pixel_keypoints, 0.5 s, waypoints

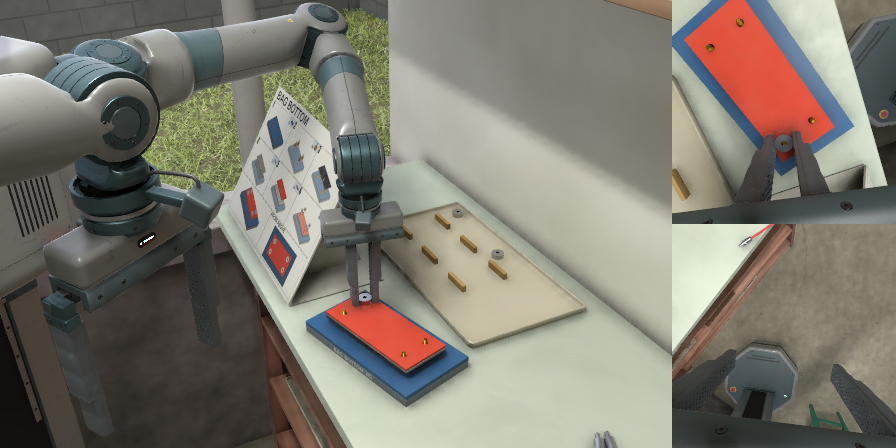R -165 138 693, 5 87 50, -56 44 -70, 128. L 49 123 1286, 5 87 50, -98 13 -13, 23. Camera 809, -5 -86 -50

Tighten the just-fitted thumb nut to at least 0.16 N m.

R298559500 L525515500524600508530609492
